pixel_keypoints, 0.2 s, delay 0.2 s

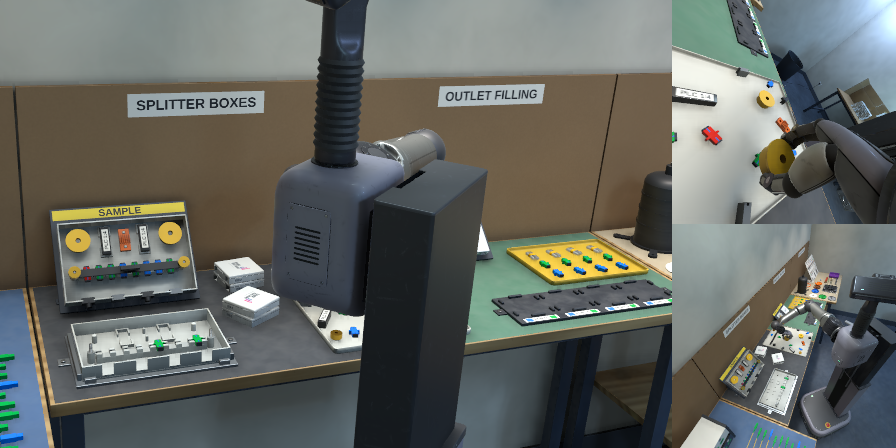R -3 93 1896, -6 93 36, 82 25 -51, 36, tips 13 14 104, 20 63 105, 6 63 105, -9 35 47. Base. Camera 857, 6 -93 -36

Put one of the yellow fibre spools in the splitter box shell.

R441498463430575462446583466t501513498i499493499m500493498r500500501 B500500500
